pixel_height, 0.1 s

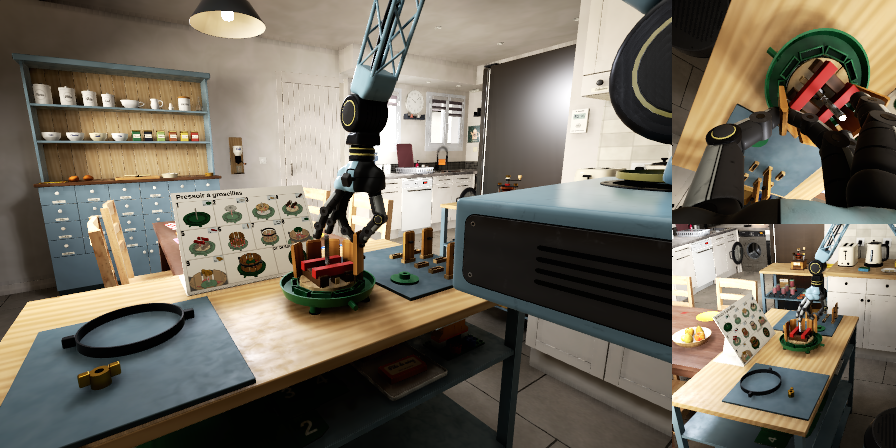R 49 185 801, -5 100 2, -89 -6 44, 3, tips 0 -15 174, 30 94 176, 0 11 177, -30 94 176. Camera 360, 0 19 98, 100 2 0

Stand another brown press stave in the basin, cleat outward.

R357238162501499501497t500527485i500500500m500458472r500500500
